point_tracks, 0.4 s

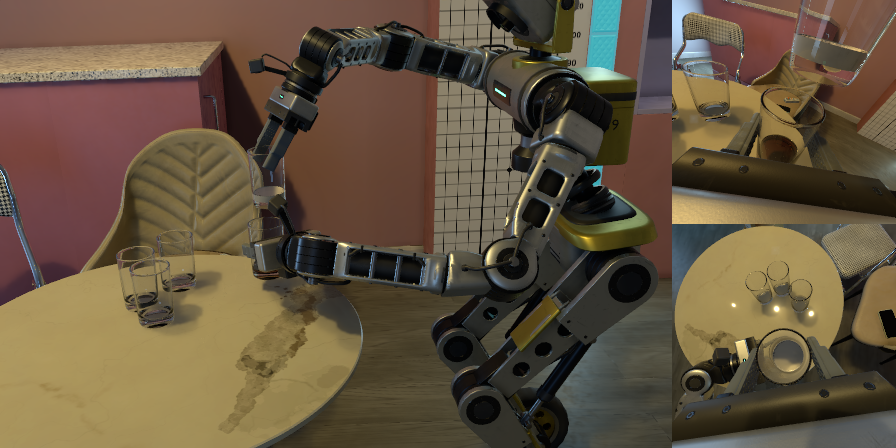R -123 -114 1194, -47 87 12, -38 -32 86, 63. L -126 39 1240, -47 -5 88, 87 -20 45, 60. Camera 1287, -3 -93 -36
0: (296.1, 95.0, 1.180)
1: (271.0, 163.1, 1.158)
2: (256.8, 151.5, 1.230)
10: (292.2, 250.3, 1.134)
11: (284.8, 239.9, 1.258)
12: (244.0, 249.2, 1.222)

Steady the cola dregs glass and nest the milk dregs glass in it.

0: (297.0, 114.1, 1.192)
1: (271.3, 181.0, 1.174)
2: (258.9, 170.0, 1.237)
10: (295.6, 259.3, 1.159)
11: (288.3, 248.4, 1.282)
12: (251.9, 256.4, 1.251)
